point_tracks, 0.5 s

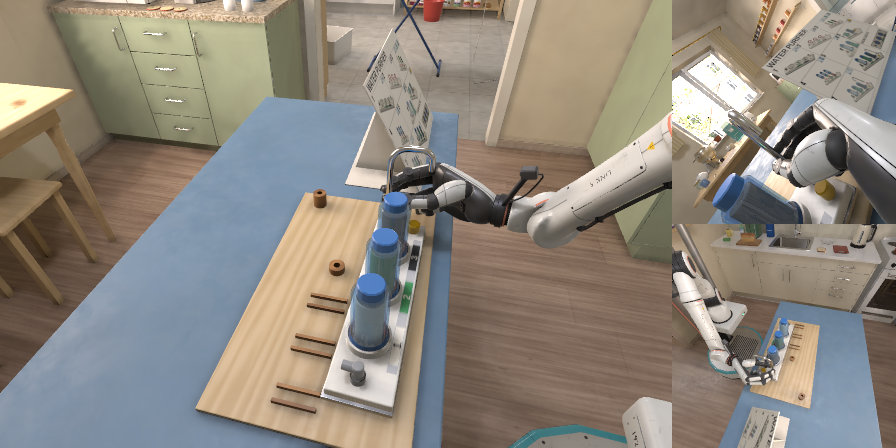R 114 -54 799, -97 22 -4, -18 -66 73, 6, tips 21 54 176, 33 82 178, 8 81 178, -14 61 80, -31 59 72. Base. Camera 606, -2 -75 -66
0: (449.4, 183.1, 0.804)
1: (393.7, 200.2, 0.790)
2: (390.0, 192.2, 0.809)
3: (0.021, 0.054, 0.176)
4: (0.033, 0.082, 0.178)
5: (0.008, 0.081, 0.178)
6: (-0.014, 0.061, 0.080)
7: (-0.031, 0.059, 0.072)
base: (0.000, 0.000, 0.000)

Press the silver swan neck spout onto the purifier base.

0: (449.1, 185.7, 0.808)
1: (393.2, 201.8, 0.796)
2: (390.3, 195.7, 0.810)
3: (0.023, 0.084, 0.164)
4: (0.031, 0.067, 0.172)
5: (0.008, 0.066, 0.170)
6: (-0.014, 0.062, 0.079)
7: (-0.030, 0.059, 0.073)
